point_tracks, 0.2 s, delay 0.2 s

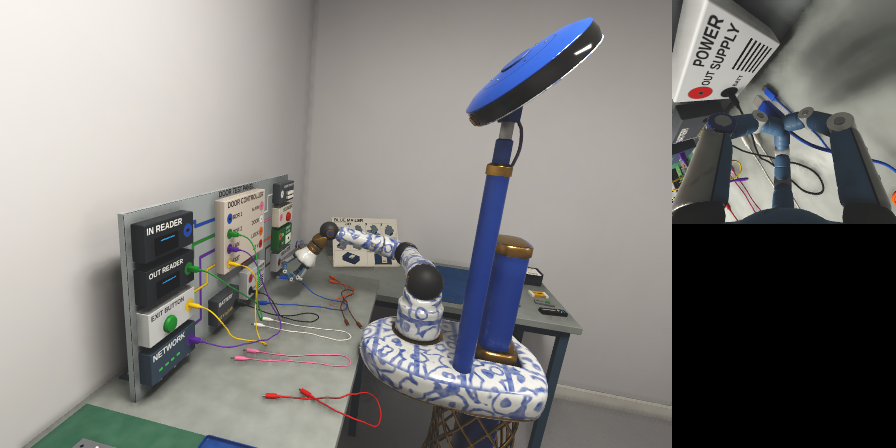R -190 215 1408, -65 75 12, 75 62 23, 0, tips 0 -8 130, 8 2 134, -8 2 134. Base. Camera 663, 8 -97 -24
0: (306.6, 254.8, 1.394)
1: (285.3, 275.6, 1.406)
2: (289.3, 278.5, 1.411)
3: (0.000, -0.008, 0.130)
4: (0.008, 0.002, 0.134)
5: (-0.008, 0.002, 0.134)
base: (0.000, 0.000, 0.000)

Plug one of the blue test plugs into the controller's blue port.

0: (324.3, 236.7, 1.378)
1: (298.2, 253.7, 1.375)
2: (303.3, 259.2, 1.384)
3: (0.000, 0.003, 0.121)
4: (-0.015, -0.009, 0.111)
5: (0.016, -0.009, 0.110)
